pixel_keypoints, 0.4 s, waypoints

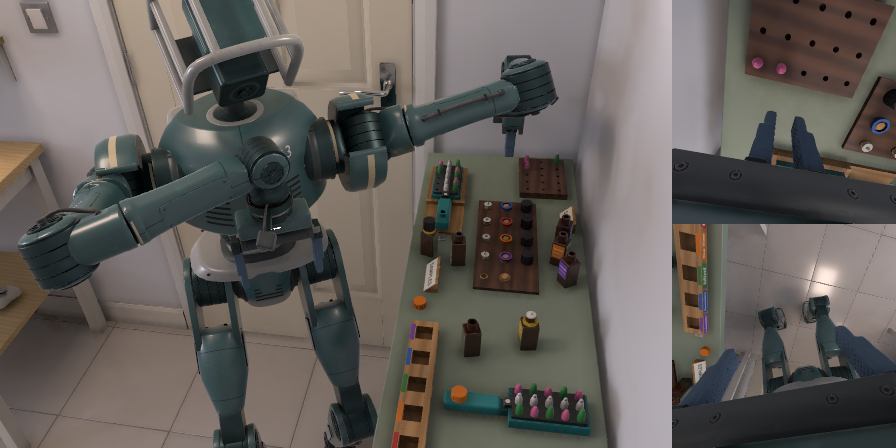R -88 76 1072, 8 79 61, -97 20 -14, 110. L 421 -183 1608, 7 78 62, -20 62 -76, 19. Base. Camera 952, -7 -79 -61

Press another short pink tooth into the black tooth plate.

R435481500 L696325507691396507690383506 B500500500
